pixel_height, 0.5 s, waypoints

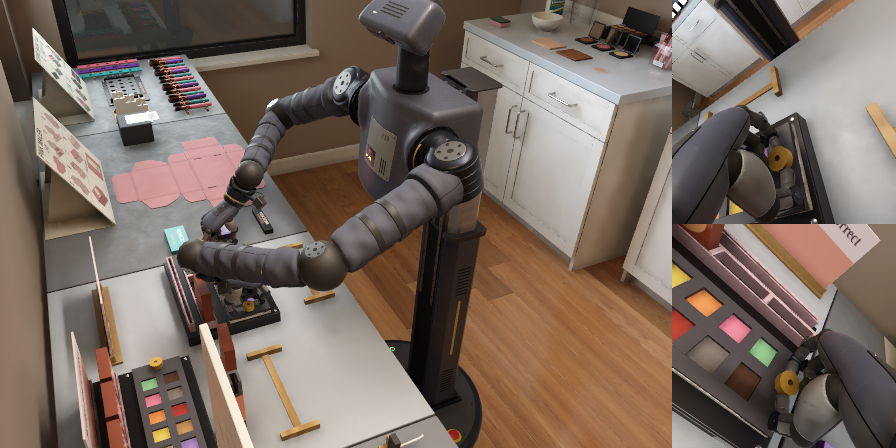R -298 978 1308, 0 100 -1, -86 -1 -51, 11, tips 16 29 106, 18 65 107, 6 45 63, -10 42 56, -22 42 51. L -196 979 1073, 0 100 0, -83 0 -56, 11, tips 19 -29 106, 18 -65 107, 6 -45 63, -10 -43 56, -22 -42 51. Base. Camera 1019, 1 56 83, 100 -1 0

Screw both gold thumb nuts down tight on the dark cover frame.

R220249041500559500489t501506497i501494497m500500500r500500500l500500500 L248309041499558499489t500493498i501506498m500500500r500500500l500500500 B500500500
